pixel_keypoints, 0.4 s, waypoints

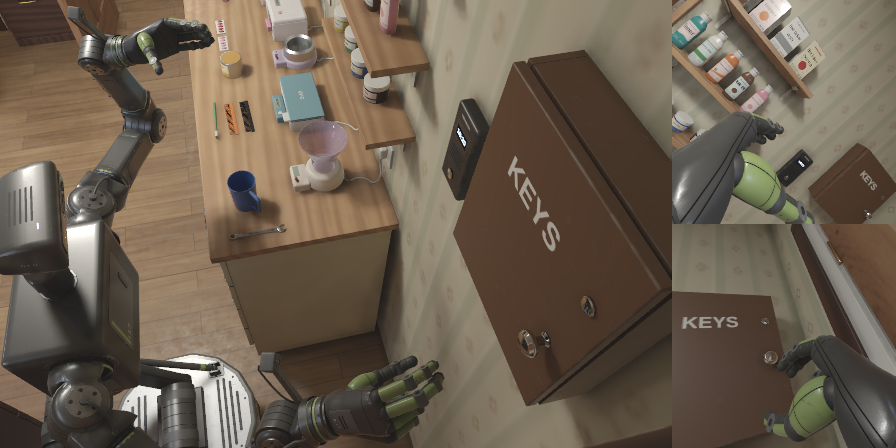R 113 195 689, 86 -43 28, 28 -5 -96, 51, tips 15 13 124, 24 80 125, 6 80 125, -10 41 66, -21 39 60. L -296 -333 977, 70 51 -50, -67 72 -19, 96, tips 15 12 123, 21 -106 124, 4 -106 125, -13 -107 122, -28 -104 102. Camera 1297, 0 -56 -83

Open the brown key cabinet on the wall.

R531770458612715439625707429t500499500i500500500m500500500r500500500l500499499 L313208500
